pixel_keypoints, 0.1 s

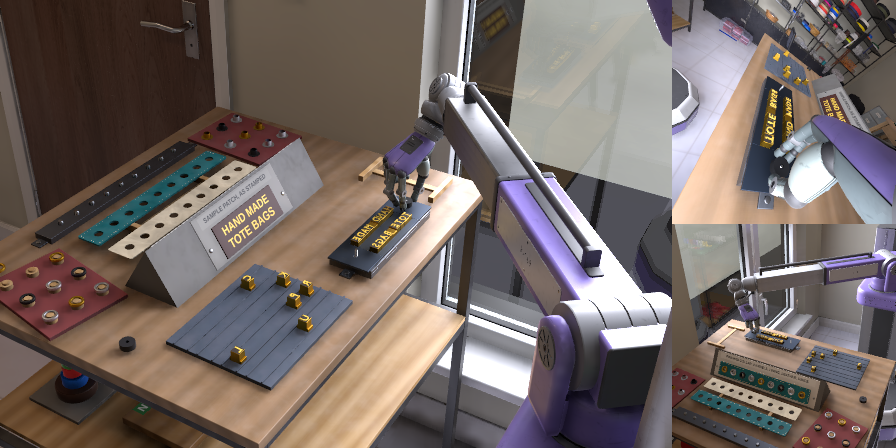R 145 -50 1852, -1 83 56, -80 33 -51, 23, tips 15 28 122, 24 65 123, 6 67 123, -8 31 78, -18 32 70. Base. Camera 1021, 1 -83 -55

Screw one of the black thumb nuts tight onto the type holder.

R573385500574459498564465502t499500500i500499500m500499500r500500499l501501499 B500500500
